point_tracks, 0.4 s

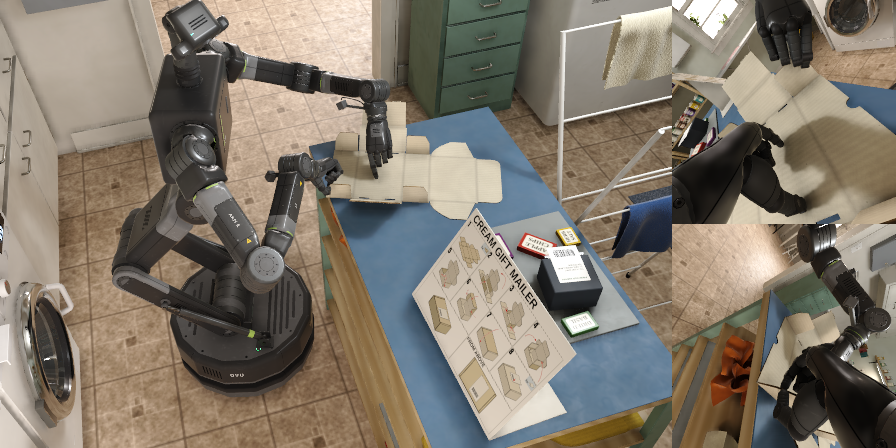R -11 -102 1971, 46 64 62, 18 -75 64, 0, tips 18 36 105, 19 51 107, 6 43 72, -10 40 64, -21 39 57. L 123 -181 2073, 15 68 72, 6 -73 68, 55, tips 15 1 125, 15 -94 126, 6 -44 74, -10 -40 66, -21 -39 60. Base. Camera 1412, -4 -68 -73
0: (311.3, 158.9, 1.897)
1: (330.7, 190.2, 1.965)
2: (332.0, 185.2, 1.978)
3: (0.018, 0.036, 0.105)
4: (0.019, 0.051, 0.107)
5: (0.006, 0.043, 0.072)
6: (-0.010, 0.040, 0.064)
7: (-0.021, 0.039, 0.057)
10: (370.8, 132.7, 1.987)
11: (375.6, 155.2, 2.098)
12: (375.2, 171.7, 2.047)
13: (0.015, 0.001, 0.125)
14: (0.015, -0.094, 0.126)
15: (0.006, -0.044, 0.074)
16: (-0.010, -0.040, 0.066)
17: (-0.021, -0.039, 0.060)
base: (0.000, 0.000, 0.000)

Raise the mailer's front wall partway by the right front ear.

0: (318.3, 154.4, 1.883)
1: (335.5, 186.6, 1.954)
2: (336.8, 181.7, 1.966)
3: (0.020, 0.053, 0.095)
4: (0.023, 0.033, 0.094)
5: (0.006, 0.044, 0.067)
6: (-0.010, 0.040, 0.059)
7: (-0.020, 0.040, 0.054)
10: (370.6, 136.9, 1.998)
11: (374.7, 164.1, 2.094)
12: (374.5, 170.3, 2.075)
13: (0.016, -0.033, 0.122)
14: (0.017, -0.063, 0.125)
15: (0.006, -0.044, 0.070)
16: (-0.010, -0.040, 0.062)
17: (-0.021, -0.039, 0.056)
